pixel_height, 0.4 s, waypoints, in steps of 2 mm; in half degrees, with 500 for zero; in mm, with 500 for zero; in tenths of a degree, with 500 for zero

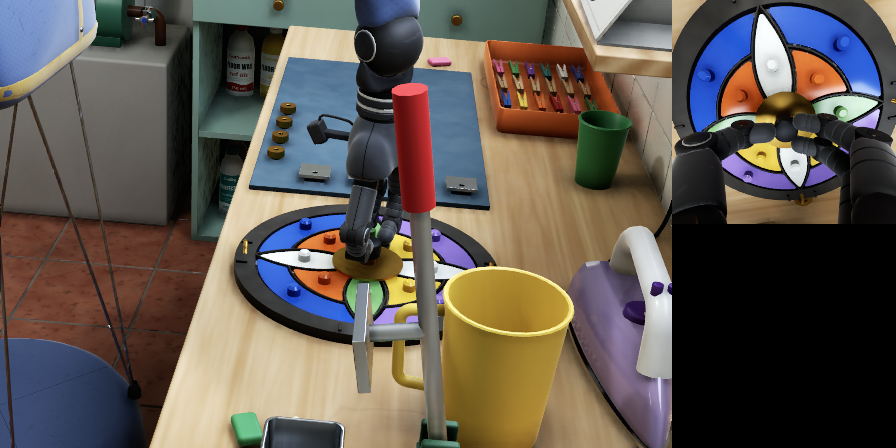R 83 645 1187, -1 100 0, 33 0 95, 18, tips 0 -21 157, 15 19 159, -15 20 159. Base. Camera 1522, 3 46 89, 100 -7 0

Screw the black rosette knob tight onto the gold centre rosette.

R368246438500591501485t500509496i500494497m500493496 B500500500
